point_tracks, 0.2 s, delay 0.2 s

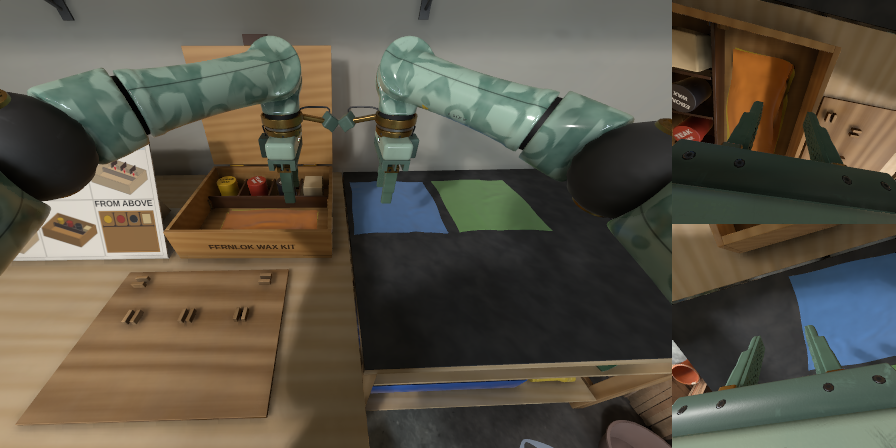R 102 -73 501, 0 74 67, 0 -67 74, 50. L -93 -74 502, -1 74 67, 0 67 -74, 50. Base. Head 0 42. Camera 437, 0 -74 -67
0: (392.5, 131.2, 0.421)
1: (385.8, 198.0, 0.475)
2: (380.7, 179.4, 0.527)
10: (283.2, 130.9, 0.422)
11: (288.7, 197.6, 0.476)
12: (293.3, 179.1, 0.528)
base: (0.000, 0.000, 0.000)
head: (0.002, 0.732)

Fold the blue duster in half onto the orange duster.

0: (391.8, 131.2, 0.421)
1: (385.3, 198.0, 0.475)
2: (380.2, 179.4, 0.527)
10: (282.6, 130.9, 0.422)
11: (288.2, 197.6, 0.476)
12: (292.8, 179.1, 0.528)
base: (0.000, -0.098, 0.001)
